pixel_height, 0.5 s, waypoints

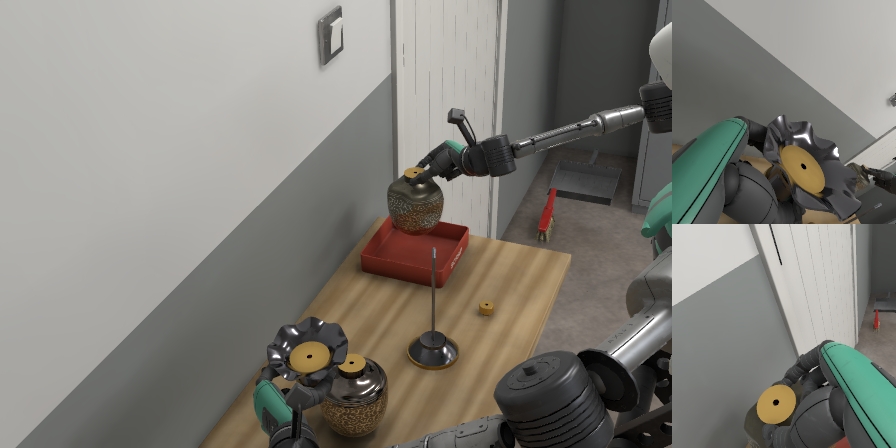R 120 892 1610, -78 60 18, 23 1 97, 25, tips 15 18 124, 16 71 125, 6 46 62, -10 42 56, -22 42 51. L -78 844 974, 50 17 85, 86 0 -50, 39, tips 15 -19 124, 23 -71 126, 7 -74 125, -10 -43 56, -22 -42 51. Base. Camera 1094, -3 53 85, 100 5 0

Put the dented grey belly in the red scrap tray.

R417193156499500500485t503523495i503479494m500500500r499500501l501500500 L309369251500500500485t503471492i499513497m500515496r500501500l501501501 B500500500
